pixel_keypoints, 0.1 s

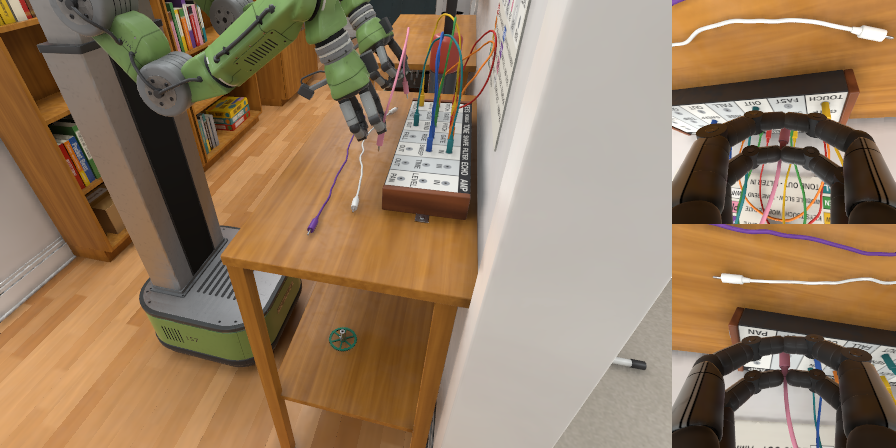R 72 -167 713, 45 74 50, 8 -59 81, 0, tips 19 -5 131, 18 4 131, -18 9 131, -18 -8 131. L 146 -334 916, 53 82 22, 50 -50 71, 0, tips 18 5 131, 18 -4 132, -18 -9 131, -18 4 130. Base. Camera 1183, -4 -79 -61

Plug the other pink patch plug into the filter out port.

R512270515543362506544356505t500519484i500471474m500473477r500528477 L534221499565285493563288492t500495497i500509495m500505497r500496498 B500500500
